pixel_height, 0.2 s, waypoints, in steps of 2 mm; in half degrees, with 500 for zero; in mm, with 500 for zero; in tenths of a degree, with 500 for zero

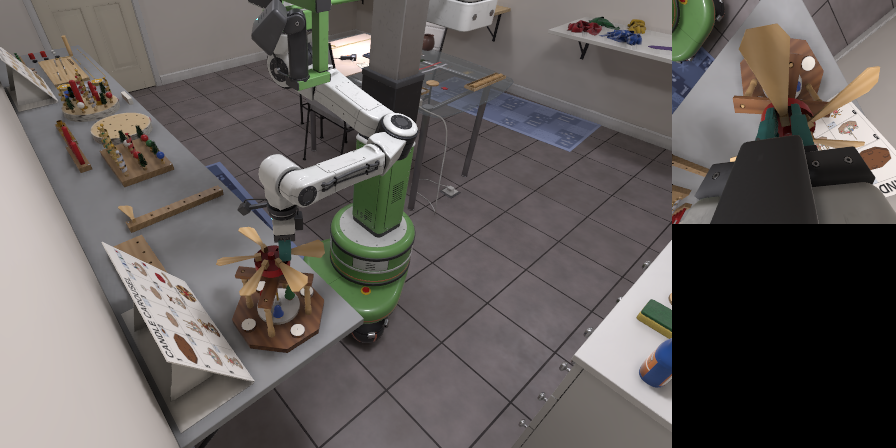R -123 714 711, -3 100 -5, 16 -5 -99, 22. Base. Camera 1718, 0 66 75, 100 -1 0

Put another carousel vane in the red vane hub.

R284251503501501499495 B500500500
